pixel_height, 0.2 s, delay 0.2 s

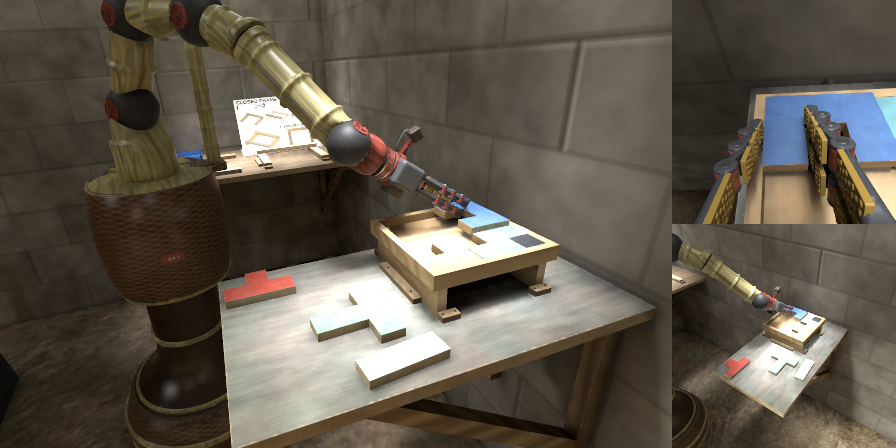R 233 295 774, 79 56 26, 32 0 -95, 43. Camera 411, -2 40 92, 100 6 0

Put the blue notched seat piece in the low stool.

R450203109500500500490
